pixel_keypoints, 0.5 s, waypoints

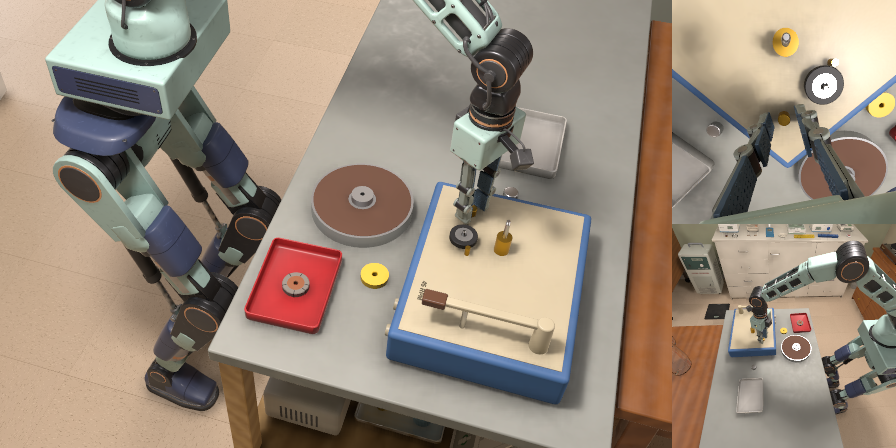R 221 -33 1291, -1 67 74, -74 50 -46, 32. Base. Camera 1822, 1 -66 -75

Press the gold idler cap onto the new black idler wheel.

R646386500641463495631474505 B500500500
